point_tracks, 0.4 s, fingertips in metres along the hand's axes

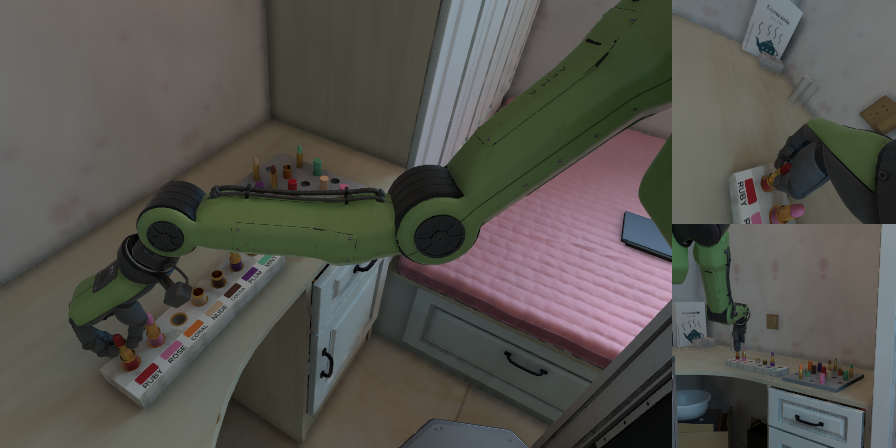R -288 160 570, -6 74 67, -97 12 -22, 6, tips 15 36 124, 24 58 125, 6 56 125, -10 43 57. Camera 601, 6 -74 -67
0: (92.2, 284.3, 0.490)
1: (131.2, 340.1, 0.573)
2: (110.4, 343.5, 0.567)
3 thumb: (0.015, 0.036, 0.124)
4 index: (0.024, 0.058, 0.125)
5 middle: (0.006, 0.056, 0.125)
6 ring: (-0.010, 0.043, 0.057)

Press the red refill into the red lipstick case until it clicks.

0: (99.4, 294.0, 0.504)
1: (133.9, 347.7, 0.586)
2: (118.3, 350.1, 0.582)
3 thumb: (0.015, 0.052, 0.118)
4 index: (0.022, 0.049, 0.122)
5 middle: (0.006, 0.049, 0.121)
6 ring: (-0.010, 0.043, 0.055)
